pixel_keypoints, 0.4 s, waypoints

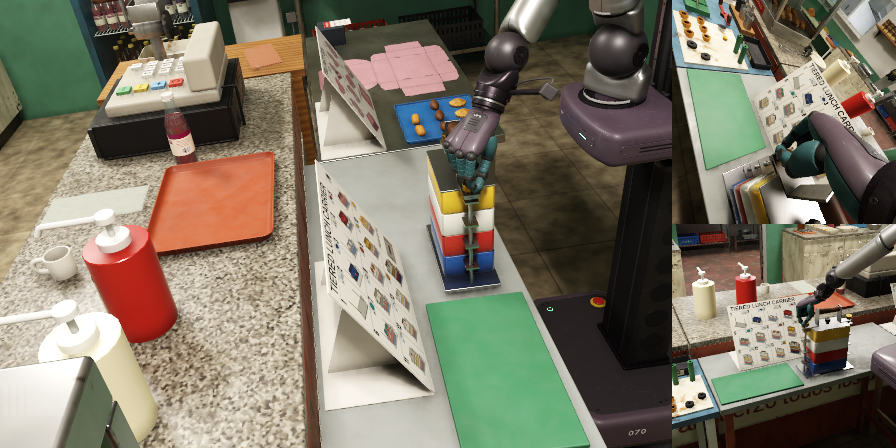R 258 -71 1144, 13 82 56, -71 47 -52, 0, tips 21 50 118, 16 55 124, 7 45 63, -10 43 56, -22 41 51. Base. Camera 872, -13 -82 -56

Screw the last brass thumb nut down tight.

R636352506639436506633443507t497509496i505476489m500500500r500500500l500500500 B500500500
